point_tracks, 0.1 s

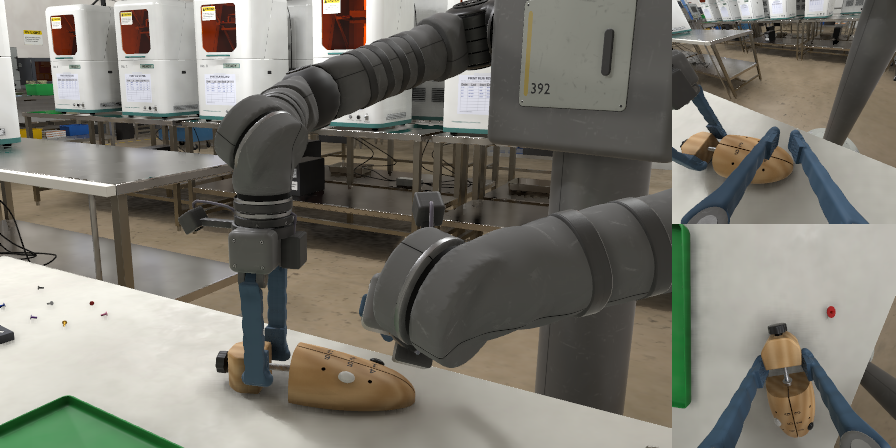R -80 155 739, 0 97 23, 22 -22 95, 50. L 75 113 695, 0 25 97, 97 23 -6, 15. Camera 1160, 0 -97 -24
0: (263.6, 258.0, 0.711)
1: (255.6, 371.6, 0.706)
2: (275.3, 345.8, 0.772)
10: (418.2, 315.0, 0.579)
11: (419.8, 331.0, 0.694)
12: (388.6, 323.4, 0.696)

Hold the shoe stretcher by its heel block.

0: (282.6, 256.5, 0.716)
1: (281.6, 367.6, 0.715)
2: (288.5, 345.0, 0.774)
10: (416.3, 313.1, 0.589)
11: (418.2, 329.2, 0.704)
12: (387.4, 321.7, 0.706)
